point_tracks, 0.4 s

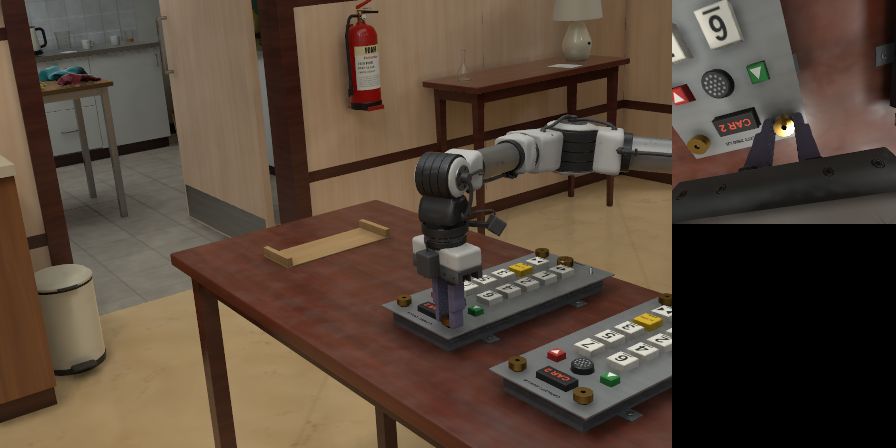R 174 141 1272, 9 95 30, 51 22 -83, 24. Base. Camera 585, -8 -95 -30
0: (444.6, 241.4, 1.235)
1: (439.6, 310.6, 1.290)
2: (457.3, 319.4, 1.254)
base: (0.000, 0.000, 0.000)

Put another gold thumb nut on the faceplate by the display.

0: (444.4, 242.2, 1.235)
1: (451.2, 311.0, 1.288)
2: (444.3, 320.9, 1.255)
